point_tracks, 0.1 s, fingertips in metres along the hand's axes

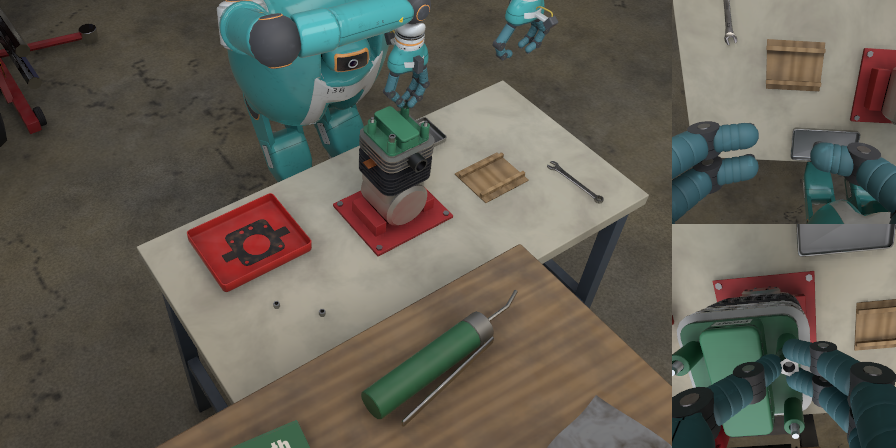R 148 -268 1667, 1 67 75, 86 -39 34, 1, tips 0 -10 145, 12 7 146, -12 9 146. L 396 -374 1692, 1 67 74, -84 41 -36, 32, tips 0 25 129, 12 -24 130, -12 -24 130. Base. Camera 1374, -1 -66 -75
0: (407.2, 53.0, 1.578)
1: (399.6, 100.7, 1.664)
2: (407.7, 97.5, 1.671)
3 thumb: (0.000, -0.010, 0.145)
4 index: (0.012, 0.007, 0.146)
5 middle: (-0.012, 0.009, 0.146)
10: (524.9, 4.6, 1.603)
11: (506.4, 56.6, 1.683)
12: (524.2, 48.7, 1.702)
13 thumb: (0.000, 0.025, 0.129)
14 index: (0.012, -0.024, 0.130)
15 middle: (-0.012, -0.024, 0.130)
base: (0.000, 0.000, 0.000)

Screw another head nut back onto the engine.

0: (406.9, 52.4, 1.579)
1: (398.5, 98.6, 1.668)
2: (407.8, 98.3, 1.669)
3 thumb: (0.000, -0.002, 0.142)
4 index: (0.012, 0.002, 0.144)
5 middle: (-0.012, 0.003, 0.144)
10: (524.8, 4.5, 1.603)
11: (506.4, 56.5, 1.683)
12: (524.1, 48.7, 1.701)
13 thumb: (0.000, 0.026, 0.130)
